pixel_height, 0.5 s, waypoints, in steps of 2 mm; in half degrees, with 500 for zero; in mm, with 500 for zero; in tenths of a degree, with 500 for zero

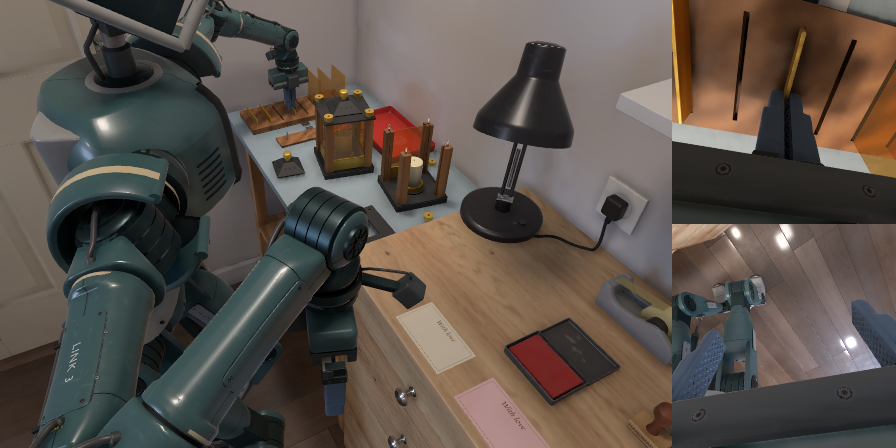R -10 522 345, 0 100 -1, 13 -1 -99, 110. L -140 776 1420, 1 100 2, 89 -2 45, 3. Base. Camera 1597, 0 67 75, 100 0 0

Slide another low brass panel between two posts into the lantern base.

R327358538 L290097424500500500497 B500500500
